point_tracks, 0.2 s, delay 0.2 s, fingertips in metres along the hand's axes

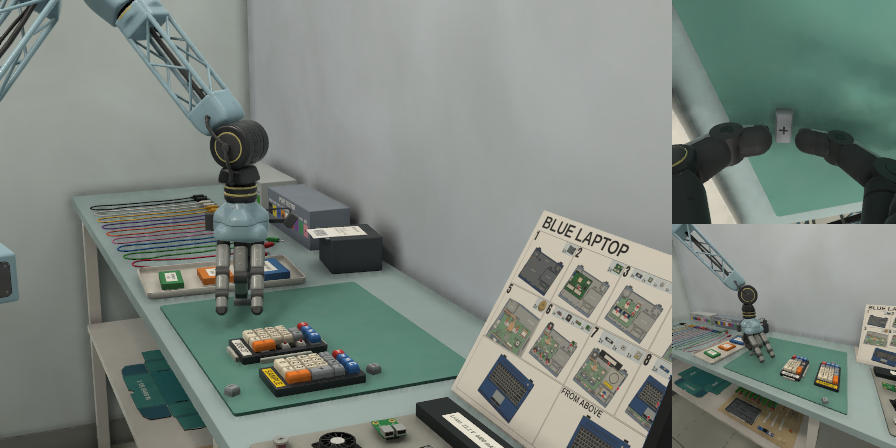R -172 127 1742, 0 97 23, 5 23 -97, 19, tips 0 -23 158, 30 124 157, 0 20 160, -30 125 156. Camera 561, -1 -97 -24
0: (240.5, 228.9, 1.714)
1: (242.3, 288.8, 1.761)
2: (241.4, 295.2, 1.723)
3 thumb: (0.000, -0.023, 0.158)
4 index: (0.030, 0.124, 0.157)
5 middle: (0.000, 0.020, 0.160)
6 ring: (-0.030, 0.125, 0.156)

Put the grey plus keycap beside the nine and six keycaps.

0: (240.9, 233.8, 1.716)
1: (242.5, 294.8, 1.755)
2: (242.0, 298.5, 1.733)
3 thumb: (0.000, -0.014, 0.158)
4 index: (0.030, 0.124, 0.158)
5 middle: (0.000, 0.010, 0.160)
6 ring: (-0.030, 0.125, 0.157)
